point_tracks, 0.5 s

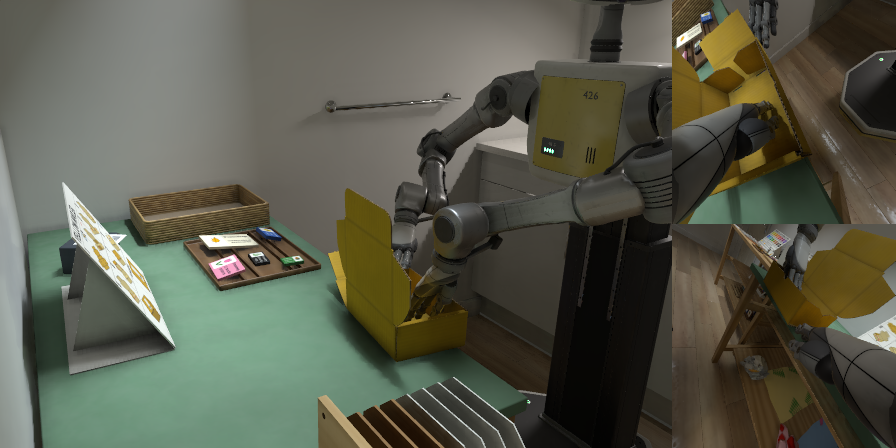R 177 145 1464, -6 98 17, -30 15 -94, 38, tips 30 105 101, 29 155 104, 6 163 113, -19 157 105. L 222 213 1102, 19 98 -2, 49 -11 -87, 40, tips 30 -104 101, 29 -155 105, 5 -166 110, -19 -156 105. Base. Camera 1396, 0 -95 -33
0: (405.9, 233.3, 1.444)
1: (404.3, 275.3, 1.492)
2: (400.3, 280.7, 1.437)
3: (0.030, 0.105, 0.101)
4: (0.029, 0.155, 0.104)
5: (0.006, 0.163, 0.113)
6: (-0.019, 0.157, 0.105)
10: (435.2, 271.2, 1.104)
11: (457.1, 331.7, 1.076)
12: (437.1, 329.9, 1.128)
13: (0.030, -0.104, 0.101)
14: (0.029, -0.155, 0.105)
15: (0.005, -0.166, 0.110)
16: (-0.019, -0.156, 0.105)
base: (0.000, 0.000, 0.000)

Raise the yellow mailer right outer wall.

0: (385.6, 226.8, 1.429)
1: (384.1, 269.5, 1.478)
2: (387.3, 275.2, 1.419)
5: (0.004, 0.168, 0.107)
10: (433.0, 277.6, 1.112)
11: (456.5, 336.2, 1.082)
12: (441.9, 336.8, 1.120)
15: (0.003, -0.148, 0.126)
